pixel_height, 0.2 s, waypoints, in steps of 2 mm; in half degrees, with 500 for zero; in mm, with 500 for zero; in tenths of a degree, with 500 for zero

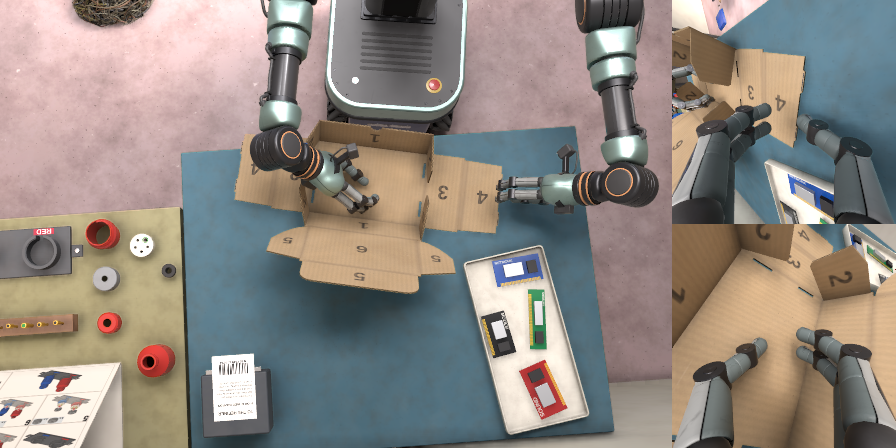R 55 1269 259, 67 72 -17, 23 -41 -88, 32, tips 0 -28 147, 12 22 147, -12 21 146. L 333 1253 247, -64 76 8, 76 64 -9, 28, tips 0 23 146, 12 -22 147, -12 -22 147. Base. Camera 2161, 0 99 15, 100 0 0

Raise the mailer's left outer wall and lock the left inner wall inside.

R364190443500500500510t500491501i500500500m500500500 L502198444500501500500t500500500i500500500m500500500 B500500500
